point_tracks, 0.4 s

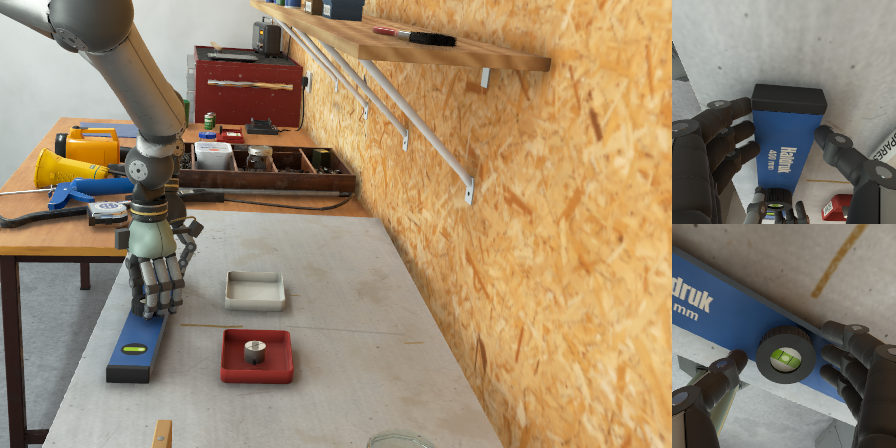R -320 127 1279, -8 95 31, 64 29 -71, 68, tips 0 -43 145, 23 42 146, 0 42 146, -23 42 146. L -338 87 1441, -4 100 2, 99 3 12, 54, tips 0 37 145, 23 -35 147, 0 -34 147, -23 -29 146. Base. Camera 1320, 8 -95 -30
0: (148.1, 231.3, 1.242)
1: (136.3, 288.6, 1.310)
2: (159.9, 307.0, 1.247)
3: (0.000, -0.043, 0.145)
4: (0.023, 0.042, 0.146)
5: (0.000, 0.042, 0.146)
6: (-0.023, 0.042, 0.146)
10: (161.4, 205.7, 1.439)
11: (179.0, 268.5, 1.446)
12: (139.8, 267.5, 1.437)
13: (0.000, 0.037, 0.145)
14: (0.023, -0.035, 0.147)
15: (0.000, -0.034, 0.147)
16: (-0.023, -0.029, 0.146)
base: (0.000, 0.000, 0.000)

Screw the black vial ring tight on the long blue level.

0: (148.2, 231.6, 1.241)
1: (138.3, 290.5, 1.304)
2: (157.6, 305.7, 1.253)
3: (0.000, -0.034, 0.145)
4: (0.023, 0.032, 0.146)
5: (0.000, 0.033, 0.146)
6: (-0.023, 0.032, 0.146)
10: (161.3, 207.3, 1.439)
11: (174.3, 270.0, 1.445)
12: (143.3, 269.0, 1.438)
13: (0.000, 0.032, 0.145)
14: (0.023, -0.030, 0.146)
15: (0.000, -0.030, 0.146)
